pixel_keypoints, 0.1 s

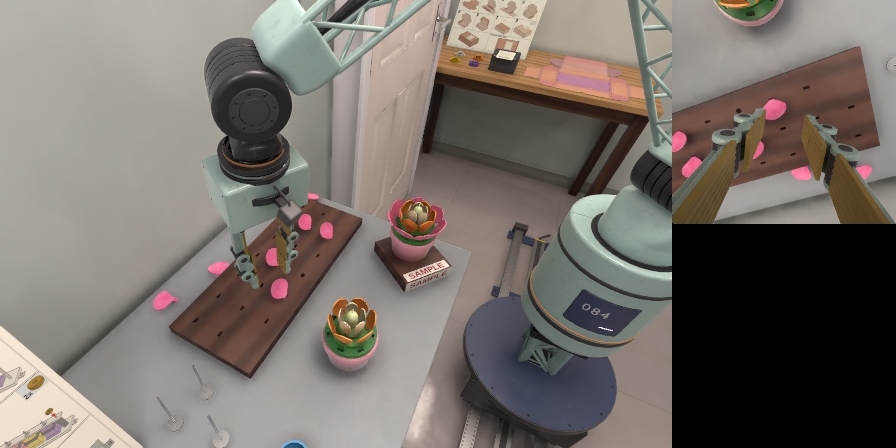R -122 76 661, -7 66 75, -83 38 -41, 50. Camera 636, 3 -73 -68

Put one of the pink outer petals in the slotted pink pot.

R403491573426540566391562568
